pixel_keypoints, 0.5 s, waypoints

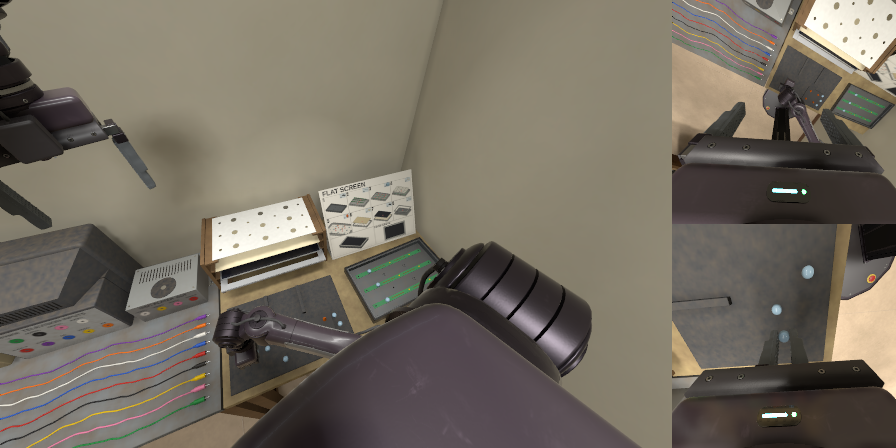R -244 384 674, 0 68 74, 35 69 -63, 15. L -329 -37 309, 0 68 73, 73 -50 46, 110. Base. Head -43 47. Camera 806, 0 -68 -73

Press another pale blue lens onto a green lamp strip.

R468607610471626588472635604 L171318501316430501200491501 B500500500 E500500
